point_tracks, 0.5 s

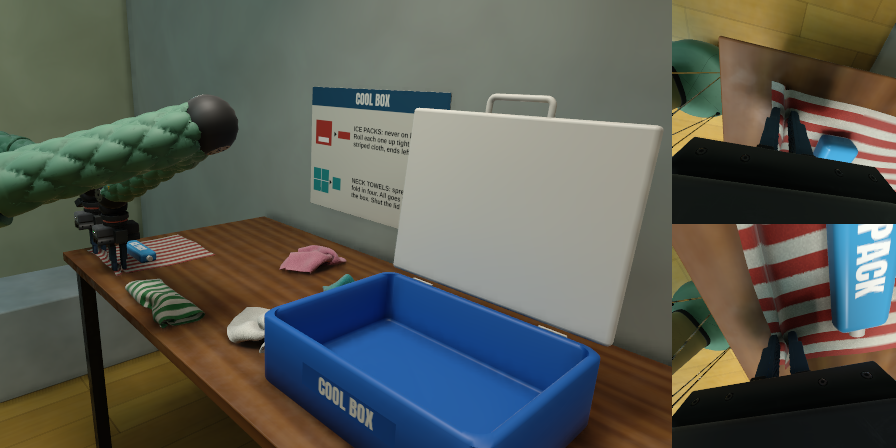R -607 116 1405, -4 96 27, 76 -15 64, 13. L -722 76 1534, -3 96 26, 75 -15 64, 13. Camera 525, 3 -96 -27
0: (114.7, 223.2, 1.374)
1: (111.9, 265.7, 1.395)
2: (124.2, 263.3, 1.416)
10: (94.7, 209.7, 1.503)
11: (104.0, 246.9, 1.545)
12: (92.7, 248.8, 1.524)

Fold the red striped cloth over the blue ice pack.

0: (117.0, 223.6, 1.378)
1: (115.7, 265.7, 1.401)
2: (125.3, 263.8, 1.418)
10: (97.1, 210.2, 1.507)
11: (104.9, 247.5, 1.547)
12: (96.2, 249.0, 1.531)
